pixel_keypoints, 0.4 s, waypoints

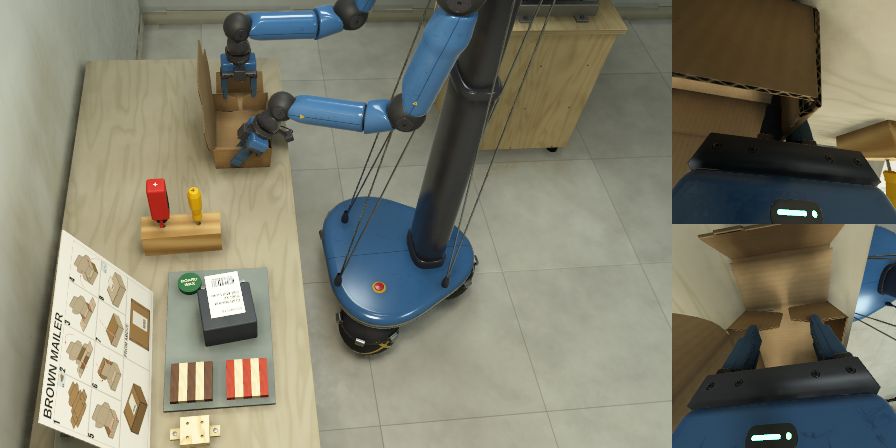R -279 -379 2043, -9 62 78, 98 -8 17, 69. L -273 -180 1945, -61 54 58, 12 78 -61, 13. Base. Camera 1463, 7 -62 -78

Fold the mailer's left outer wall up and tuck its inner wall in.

R402257505386308505420305505 L424371509400414511400404508
